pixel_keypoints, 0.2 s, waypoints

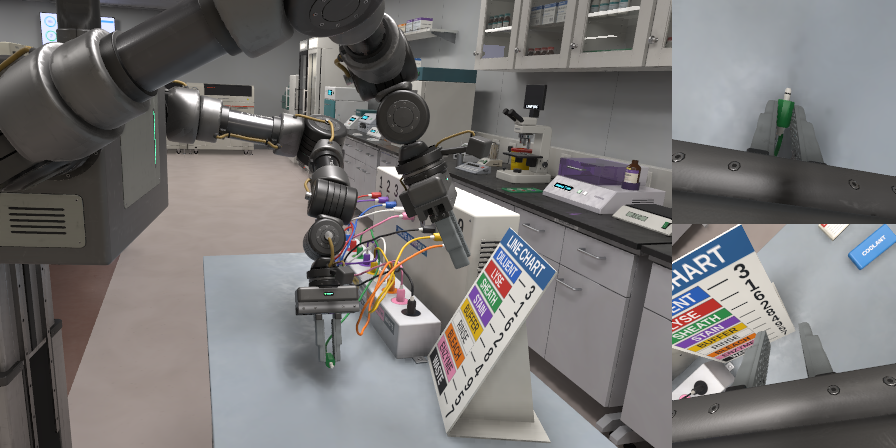R 176 43 761, 41 90 11, -27 23 -94, 32. L -12 234 961, 5 97 -22, -98 1 -19, 15. Base. Camera 519, 5 -97 -25

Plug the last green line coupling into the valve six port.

R589429500 L476571492475672493486672491
